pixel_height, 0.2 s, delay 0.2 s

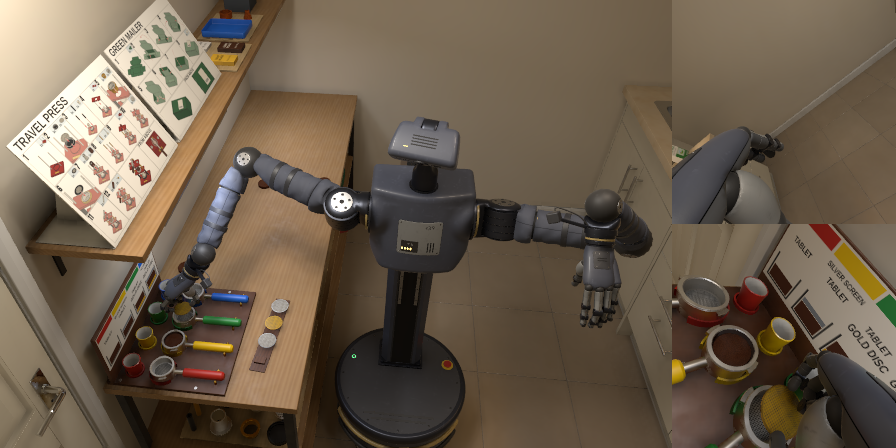R -504 1370 1146, 0 100 0, -92 0 -39, 30, tips 16 16 108, 16 77 109, 6 44 69, -10 41 61, -21 40 55. L 542 956 815, 0 100 0, 12 0 99, 96, tips 15 12 123, 21 -106 124, 4 -106 125, -13 -107 122, -28 -104 102. Base. Camera 1440, -1 66 75, 100 1 0

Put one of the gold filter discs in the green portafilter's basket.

R182309066500500500485t500503500i500497500m500500500r500500500l500500500 L580300484 B500500500
